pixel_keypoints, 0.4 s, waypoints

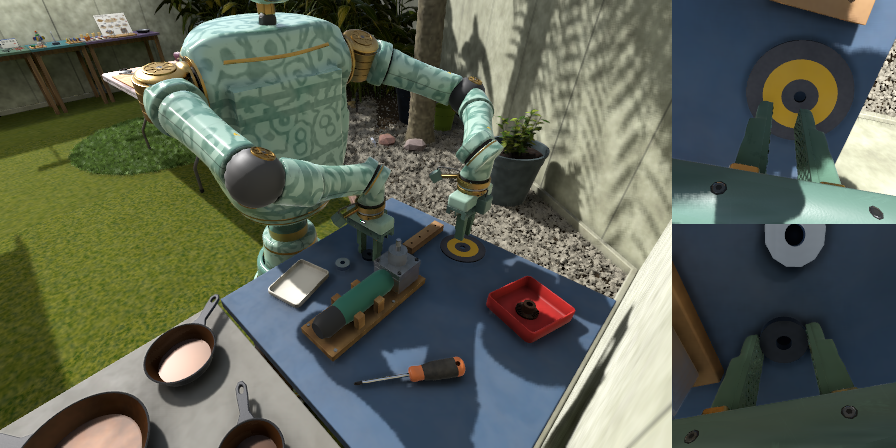R 84 70 872, 5 81 59, -68 -41 61, 37. L 308 20 843, 5 81 58, 73 -42 53, 20. Base. Camera 585, -5 -81 -58

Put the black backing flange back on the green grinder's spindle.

R533453463540523469525511463 L634446500629504500621515500 B500500500
